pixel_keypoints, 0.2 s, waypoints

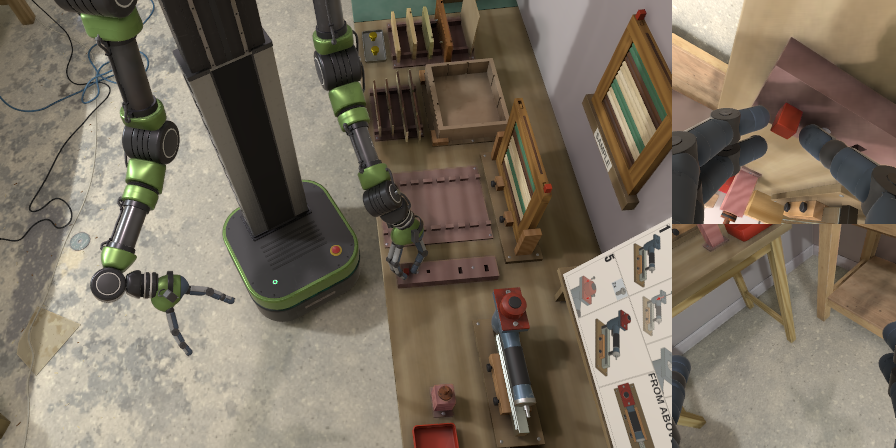R -299 232 1283, 71 67 21, -60 74 -30, 126, tips 0 -75 146, 12 74 147, -12 74 147. L 191 123 1467, 6 90 43, 90 -24 37, 20, tips 0 19 146, 12 -18 146, -12 -18 147. Base. Camera 1395, -7 -49 -87

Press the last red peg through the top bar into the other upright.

R332598500392611500350685500 L570507501576564500565569502t500496500i500504500m500504500 B500500500
